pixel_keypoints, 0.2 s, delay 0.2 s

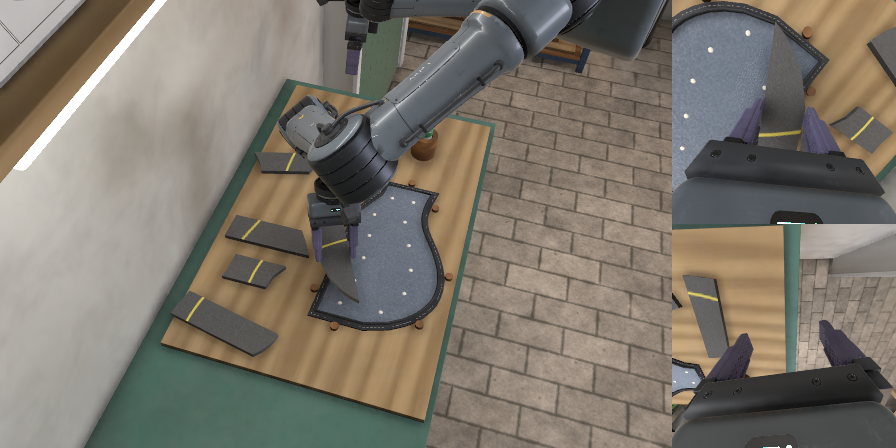R 44 -401 1581, -7 63 77, 13 -76 64, 94. L -2 53 1288, 3 85 52, -99 10 -11, 57. Base. Camera 1111, 3 -63 -78

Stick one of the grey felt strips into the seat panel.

R522183500 L500492473499581471525554487 B500500500
